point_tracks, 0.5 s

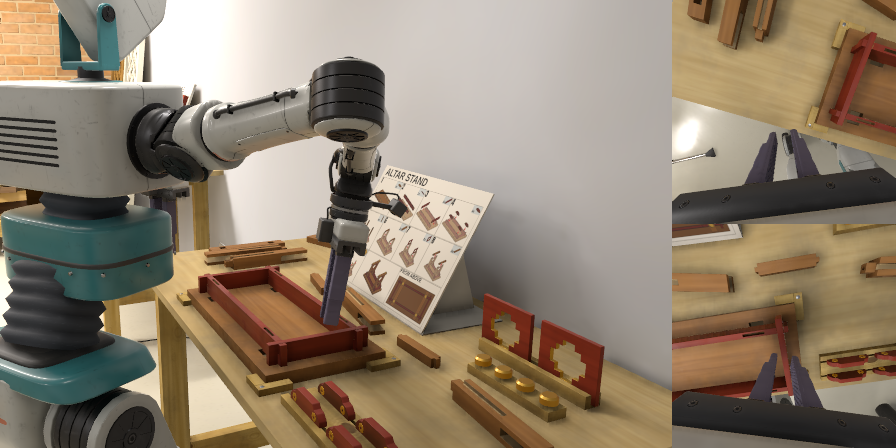R -10 151 1129, -18 97 14, 18 17 -97, 25. L -380 50 1495, -1 97 23, 79 15 -60, 25. Base. Camera 494, 1 -97 -22
0: (342.0, 243.9, 1.112)
1: (326.6, 309.2, 1.151)
2: (331.1, 317.4, 1.107)
10: (161.3, 192.5, 1.468)
11: (170.4, 247.4, 1.482)
12: (157.5, 243.9, 1.509)
base: (0.000, 0.000, 0.000)

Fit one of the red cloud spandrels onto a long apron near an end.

0: (347.4, 237.4, 1.116)
1: (341.5, 302.9, 1.159)
2: (336.8, 310.3, 1.115)
10: (161.3, 192.5, 1.468)
11: (170.4, 247.4, 1.481)
12: (157.5, 243.9, 1.509)
